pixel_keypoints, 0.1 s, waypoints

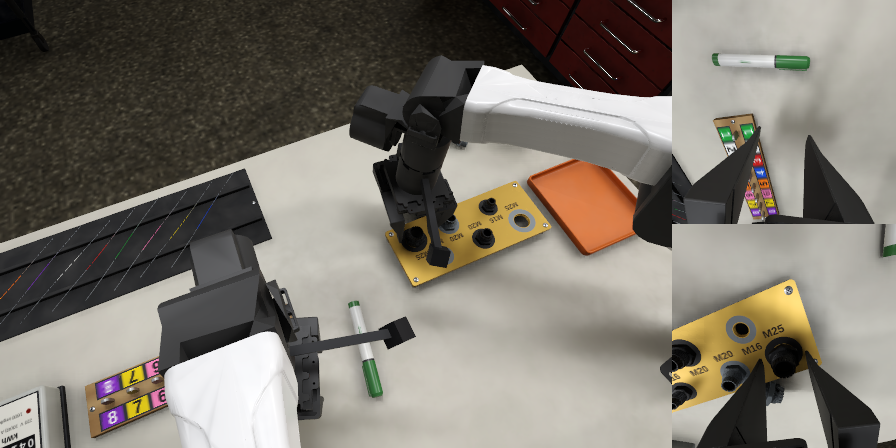R 124 15 640, 1 47 89, -98 20 -9, 47. L -22 178 486, 3 46 89, 5 88 -46, 51. Camera 612, -3 -47 -88

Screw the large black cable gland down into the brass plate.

R598455499587489517570539484 L472695497481769500480674498
